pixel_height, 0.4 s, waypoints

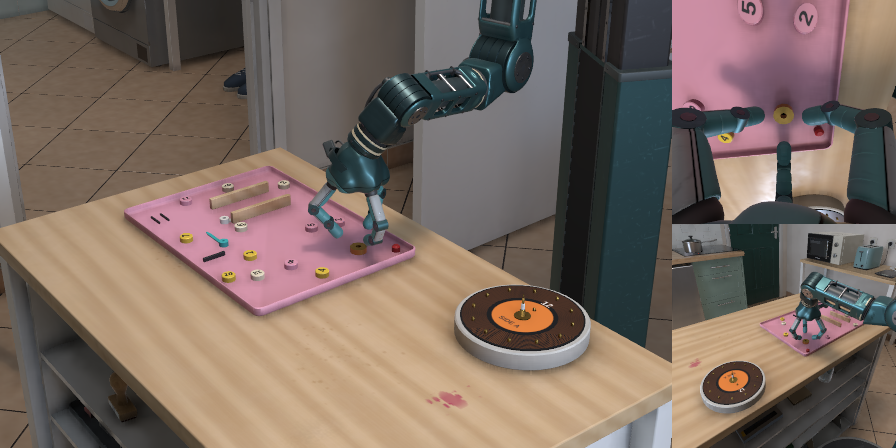R 22 828 1605, 0 100 0, 100 0 -1, 47, tips 0 -33 139, 27 16 138, -27 16 138. Base. Camera 860, -1 45 89, 100 2 0

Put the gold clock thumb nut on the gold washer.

R357248008500500500489t500505499i495497498m505497498 B500500500
